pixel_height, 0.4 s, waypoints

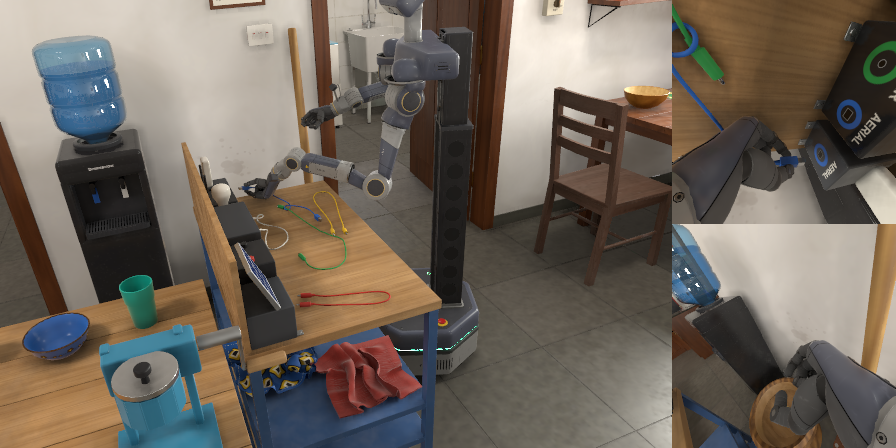R -163 664 2163, -59 58 -57, -70 0 71, 12, tips 17 28 106, 17 66 108, 6 44 74, -10 40 66, -21 40 59. L -370 759 1779, -93 5 36, -5 -100 -1, 0, tips 14 -37 124, 18 -59 126, 6 -45 62, -10 -43 56, -22 -42 51. Base. Camera 815, -3 46 89, 100 6 0

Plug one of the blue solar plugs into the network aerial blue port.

R305127152500500500501t499500500i500501500m500500499r500500500l500500500 L245189050500500500500t503481493i502519492m500500500r500500500l500500500 B500500500
